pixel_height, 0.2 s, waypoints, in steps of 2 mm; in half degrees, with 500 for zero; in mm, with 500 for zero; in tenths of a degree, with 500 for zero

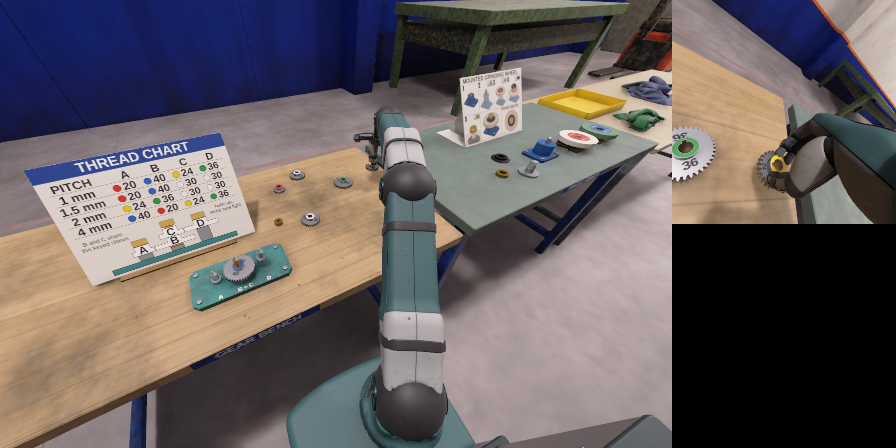R 139 490 840, 0 100 0, 6 0 100, 21, tips 15 28 124, 21 64 125, 5 63 124. Base. Camera 1446, 0 70 72, 100 0 0

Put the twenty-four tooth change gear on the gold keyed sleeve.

R368155498500497500485t503517495i499487496m500498499 B500500500
